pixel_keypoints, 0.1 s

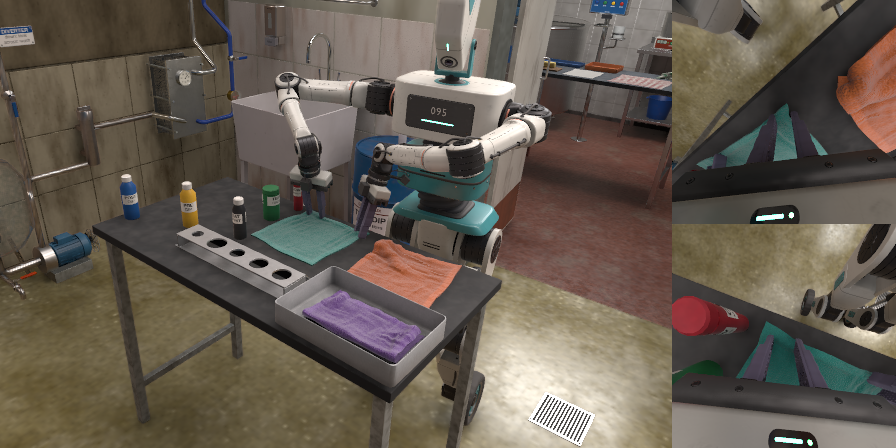R -67 -36 1787, 8 76 65, 90 23 -37, 36. L 76 24 1678, -28 89 36, 32 44 -84, 25. Base. Camera 791, 3 -89 -45

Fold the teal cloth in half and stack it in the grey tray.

R476441500474482498486486500 L534459500525515502521507497 B500500500
